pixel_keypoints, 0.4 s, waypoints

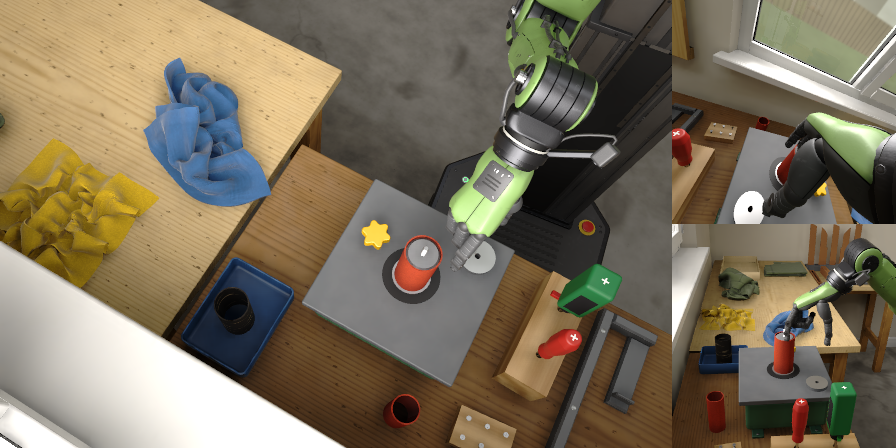R 194 23 791, 7 48 88, -72 63 -29, 56, tips 15 -1 124, 15 94 125, 6 44 74, -10 40 66. Base. Camera 1775, 4 -37 -93

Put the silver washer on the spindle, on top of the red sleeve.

R672488607655506601638564600t500500500i500500500m500500500r500500500 B500500500
